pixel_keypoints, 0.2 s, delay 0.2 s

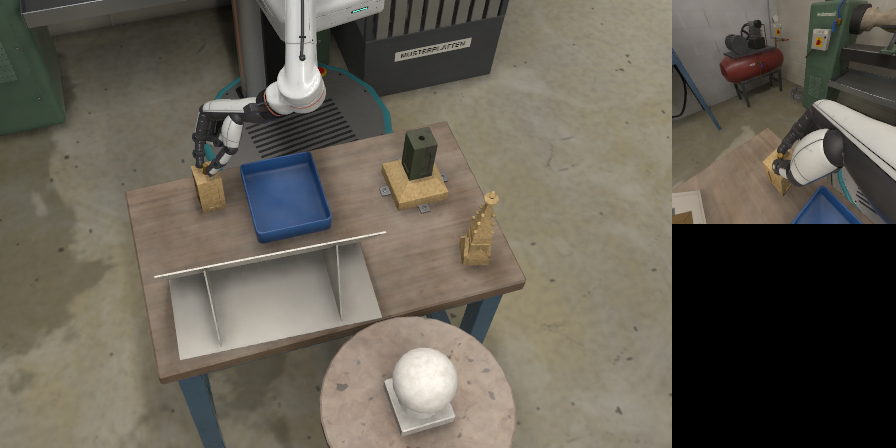R -279 -130 1634, -40 82 42, -74 -55 38, 2, tips 21 49 176, 23 81 178, 9 64 89, -15 60 80, -31 59 72. Base. Camera 1420, 2 -56 -83

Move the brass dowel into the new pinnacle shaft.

R406305490395388488381375492t500485500i498516500m500499505r500498505l500498504
